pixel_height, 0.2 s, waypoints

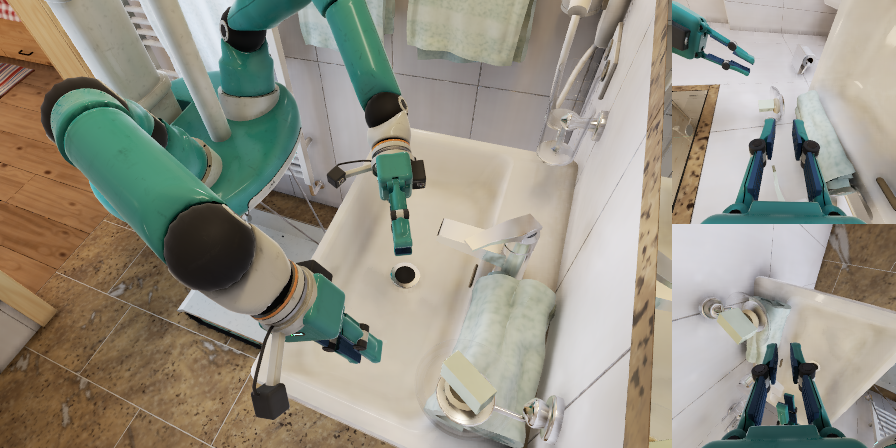R -32 491 191, 47 88 -5, -87 47 17, 16. L 32 537 369, 3 23 -97, 2 97 24, 22. Camera 797, -10 79 60, 99 12 0

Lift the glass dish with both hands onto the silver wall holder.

R356346309500500500500 L401240259500500500500
